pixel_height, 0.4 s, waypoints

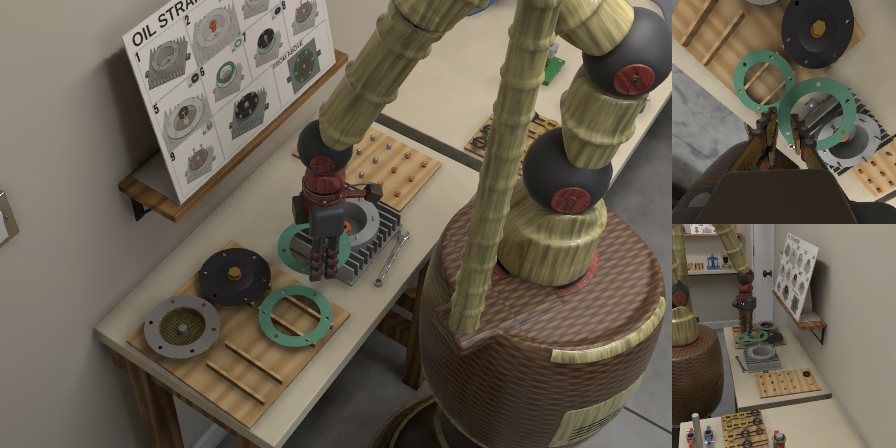R 9 1223 936, -1 100 -1, -22 1 98, 20. Camera 1329, 2 77 64, 100 -3 0

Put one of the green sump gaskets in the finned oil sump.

R339228106501530500498
